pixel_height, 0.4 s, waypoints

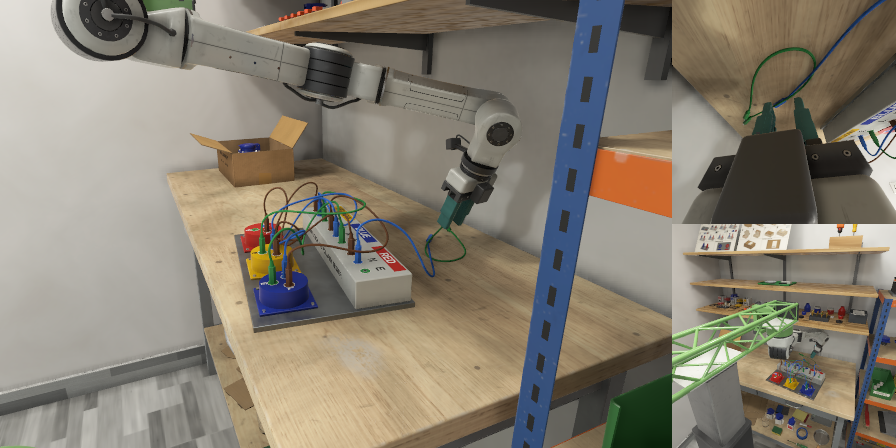R 241 310 902, -23 91 34, -83 0 -56, 29. Base. Camera 387, 0 33 94, 100 1 0

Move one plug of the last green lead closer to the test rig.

R448212064517562505500 B500500500
